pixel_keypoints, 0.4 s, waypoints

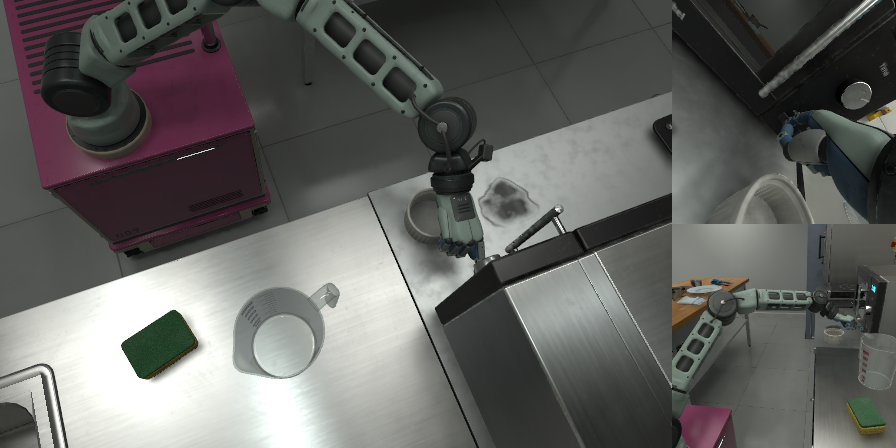R 199 48 843, -8 65 76, 33 73 -60, 0, tips 28 65 79, 24 92 102, 5 34 53, -8 31 49, -18 32 46. Camera 1732, 5 -35 -94

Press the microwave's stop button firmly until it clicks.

R642477496618543497624556497t500501500i500501500m500500500r500500501l500500500
